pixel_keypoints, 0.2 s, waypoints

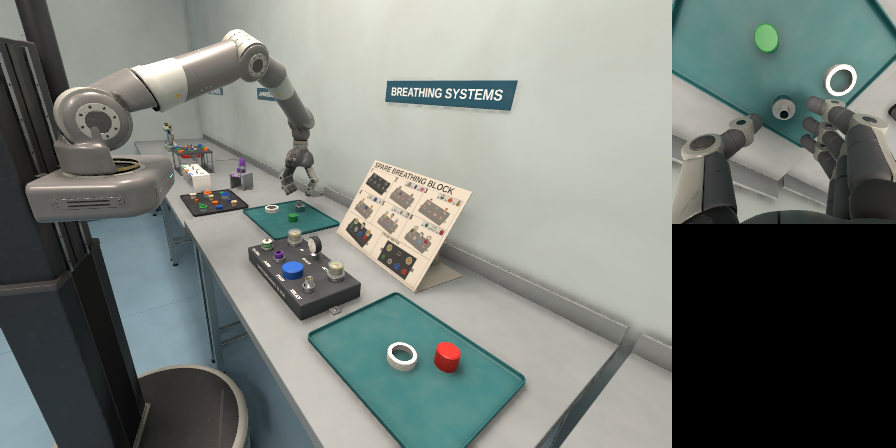R -155 -145 1313, -8 92 40, -93 -21 31, 55, tips 0 -42 176, 30 37 178, 0 36 178, -30 37 178. Base. Camera 487, 4 -92 -39

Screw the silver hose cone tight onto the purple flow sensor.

R463411511469454513456451508t500502500i500501500m500501500r500501500
